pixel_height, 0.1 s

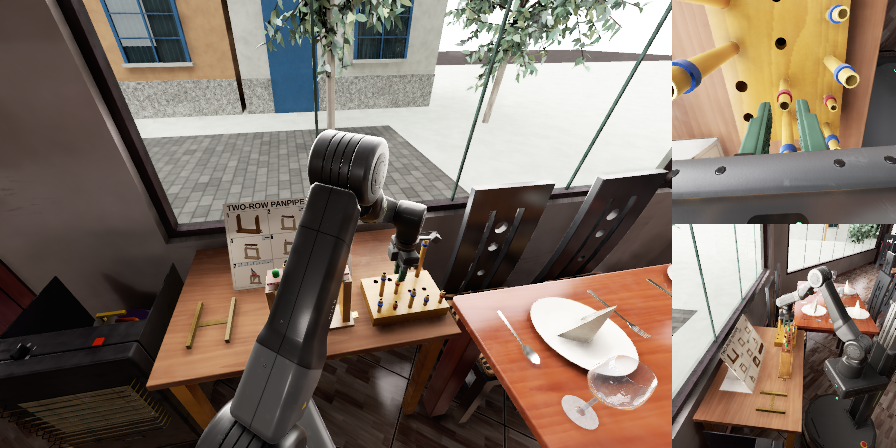R 202 630 595, 0 100 0, 17 0 -99, 24. Base. Camera 766, 0 59 81, 100 0 0

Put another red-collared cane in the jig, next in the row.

R398277119 B500500500
